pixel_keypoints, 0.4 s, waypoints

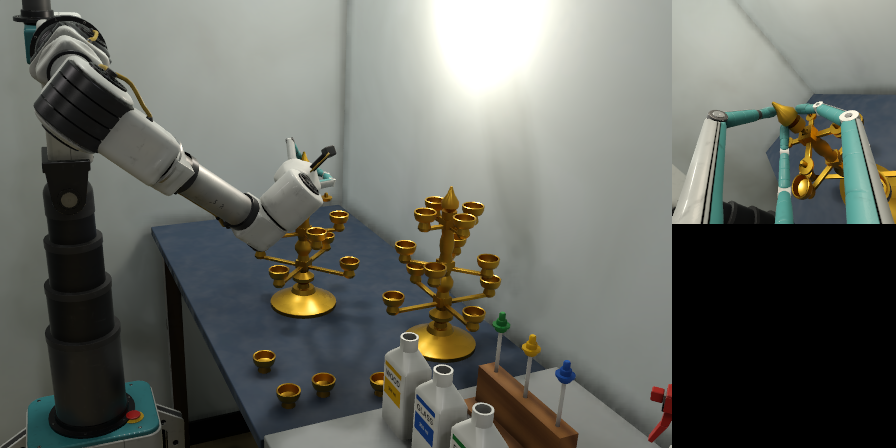R -69 -114 1471, 0 -25 97, 26 93 25, 28, tips 0 -19 198, 22 14 200, -14 9 198. Base. Camera 719, 2 -94 -35

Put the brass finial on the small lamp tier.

R462437502462408504467432501t501506498i480487492m511501497 B500500500
